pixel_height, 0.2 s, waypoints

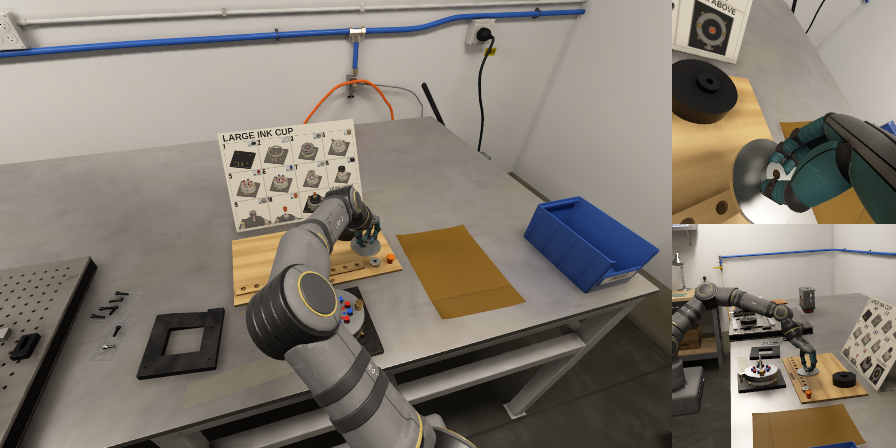R 78 568 598, 0 100 1, 69 -1 73, 15, tips 13 25 104, 20 52 105, 4 53 105. Base. Camera 660, 0 65 76, 100 0 0

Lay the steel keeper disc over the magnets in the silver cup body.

R356250118499484500486t502523491i498489496m500488495 B500500500
